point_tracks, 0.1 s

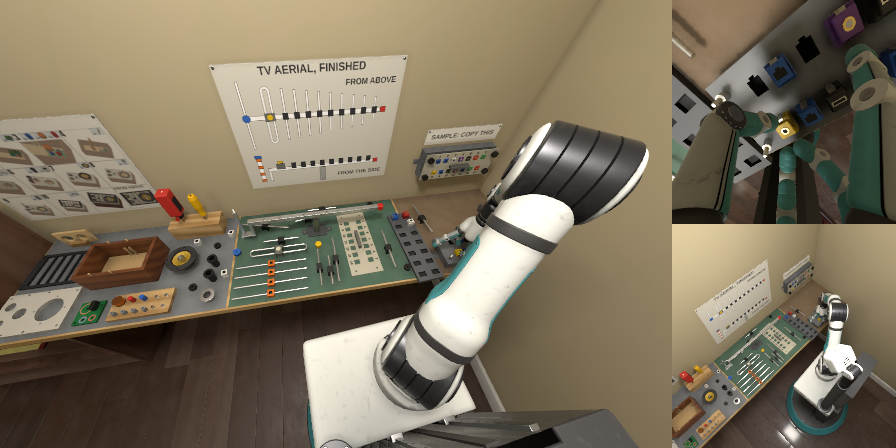R 453 87 821, -5 63 77, 18 77 -62, 26, tips 0 -23 144, 90 -29 145, 8 18 144, -8 18 144, -90 -29 145. Base. Camera 758, 0 -64 -77
0: (478.9, 226.5, 0.728)
1: (457.8, 242.1, 0.835)
2: (464.4, 252.7, 0.806)
3: (0.000, -0.023, 0.144)
4: (0.090, -0.029, 0.145)
5: (0.008, 0.018, 0.144)
6: (-0.008, 0.018, 0.144)
7: (-0.090, -0.029, 0.145)
base: (0.000, 0.000, 0.000)

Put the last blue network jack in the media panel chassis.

0: (476.8, 220.8, 0.722)
1: (454.0, 237.0, 0.829)
2: (464.3, 248.1, 0.799)
3: (0.000, -0.025, 0.145)
4: (0.103, -0.033, 0.137)
5: (0.013, 0.020, 0.146)
6: (-0.013, 0.020, 0.146)
7: (-0.103, -0.033, 0.137)
